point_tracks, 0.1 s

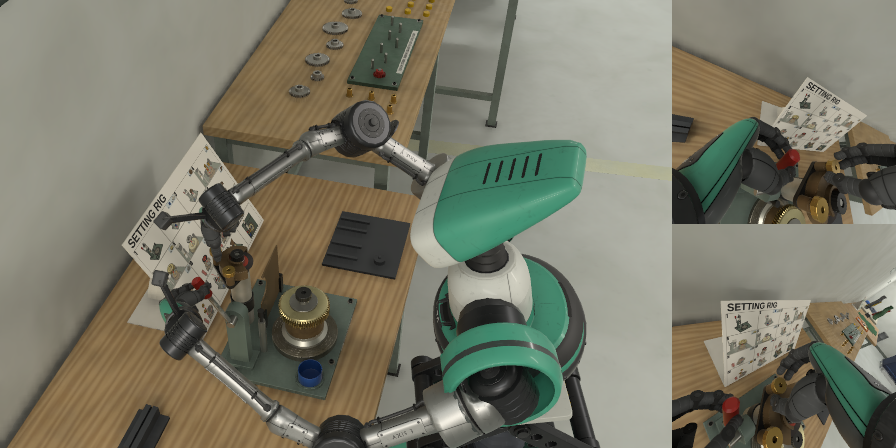R -241 48 1449, -1 74 68, -27 -65 71, 30, tips 15 24 124, 24 69 125, 6 68 125, -10 40 66, -21 38 58. L -269 127 1432, 41 -36 84, 83 -22 -51, 16, tips 15 -31 124, 24 -62 125, 6 -62 125, -10 -43 56, -22 -42 51. Base. Camera 1321, 1 -74 -67
0: (207.7, 201.4, 1.368)
1: (216.1, 255.4, 1.431)
2: (212.4, 238.6, 1.466)
3: (0.015, 0.024, 0.124)
4: (0.024, 0.069, 0.125)
5: (0.006, 0.068, 0.125)
6: (-0.010, 0.040, 0.066)
7: (-0.021, 0.038, 0.058)
10: (161.4, 316.2, 1.331)
11: (205.5, 286.1, 1.423)
12: (192.0, 289.3, 1.441)
13: (0.015, -0.031, 0.124)
14: (0.024, -0.062, 0.125)
15: (0.006, -0.062, 0.125)
16: (-0.010, -0.043, 0.056)
17: (-0.022, -0.042, 0.051)
base: (0.000, 0.000, 0.000)

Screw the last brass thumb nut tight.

0: (207.2, 201.4, 1.368)
1: (220.5, 254.0, 1.435)
2: (207.9, 240.3, 1.463)
3: (0.015, 0.025, 0.124)
4: (0.024, 0.068, 0.125)
6: (-0.010, 0.040, 0.067)
7: (-0.020, 0.038, 0.059)
10: (161.1, 316.5, 1.332)
11: (202.3, 286.9, 1.427)
12: (194.3, 288.9, 1.438)
13: (0.017, -0.054, 0.115)
14: (0.022, -0.051, 0.121)
15: (0.005, -0.055, 0.122)
16: (-0.010, -0.042, 0.057)
